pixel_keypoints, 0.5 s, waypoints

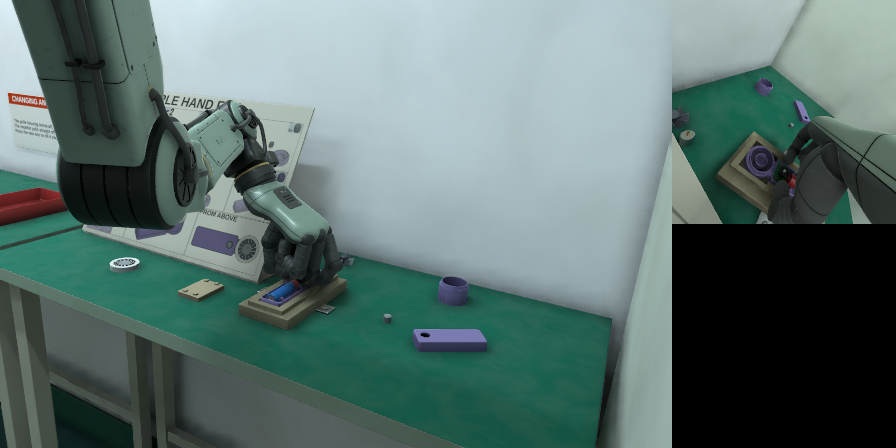R -58 94 832, -5 95 30, 88 19 -44, 16, tips 21 31 129, 23 79 130, 8 54 76, -13 52 68. Camera 368, 5 -95 -30

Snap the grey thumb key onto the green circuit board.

R470457491455565488478573489t501500500i499502500m500499509r500498507
